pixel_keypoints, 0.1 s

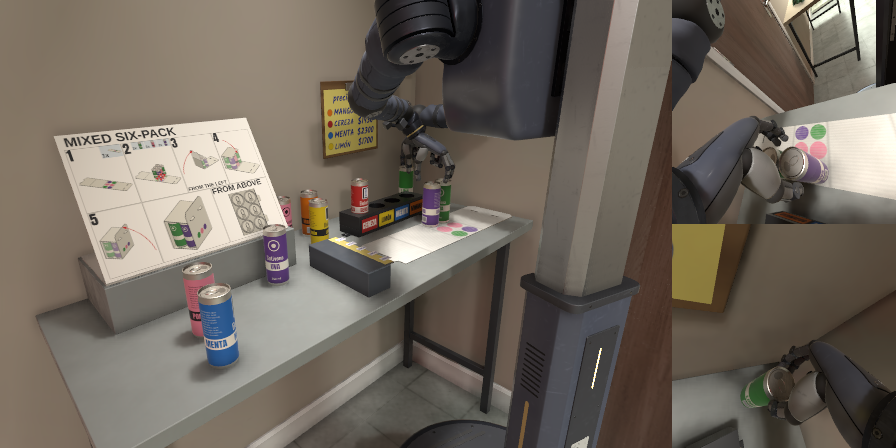R 262 -208 1524, 3 94 34, 0 -34 94, 45, tips 15 15 124, 24 76 125, 6 75 125, -10 41 57, -22 41 52. L 296 -142 1265, 2 94 34, -95 -9 31, 66, tips 15 -6 125, 24 -86 125, 6 -87 126, -10 -42 58, -22 -41 53. Base. Camera 1254, -3 -94 -33

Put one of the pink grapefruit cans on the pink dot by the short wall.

R570366500571418505568413496t503522496i498487498m500490498r499501499l500501499 L593363484575422485607424483t500500500i500498500m500498500r500500504l500501504 B500500500
